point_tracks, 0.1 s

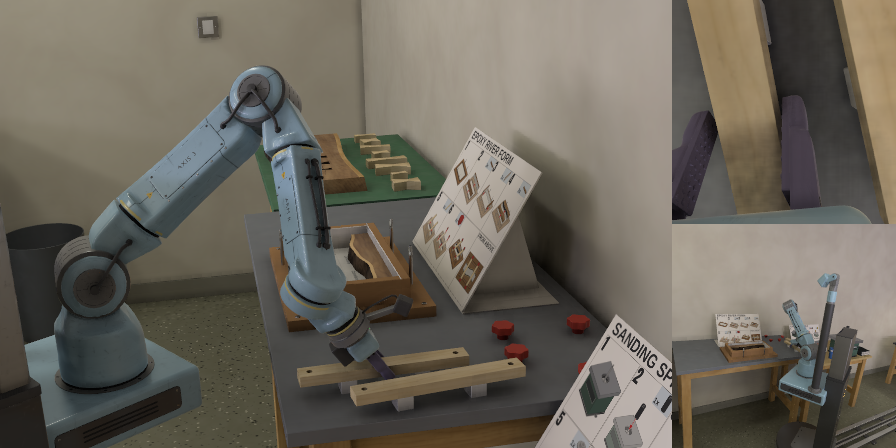R 80 234 1415, 59 73 34, 18 29 -94, 44. Base. Camera 693, -5 -95 -31
0: (340.6, 318.5, 1.373)
1: (380.6, 362.2, 1.445)
2: (390.2, 380.3, 1.385)
base: (0.000, 0.000, 0.000)

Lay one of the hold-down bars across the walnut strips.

0: (340.5, 318.8, 1.374)
1: (380.5, 362.4, 1.445)
2: (390.1, 380.4, 1.386)
